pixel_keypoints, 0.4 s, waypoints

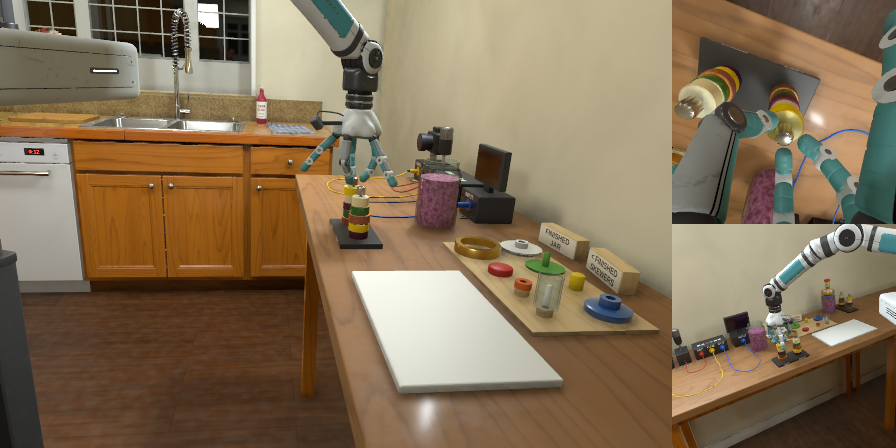R 41 -107 1081, -5 95 30, 46 -24 85, 28, tips 0 -23 147, 109 -35 132, 13 18 147, -13 17 146, -105 -34 136. Camera 341, 5 -95 -30

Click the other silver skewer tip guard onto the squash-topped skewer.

R523312486512398476526392496t500488500i503499497m507510500r493510500l491497492
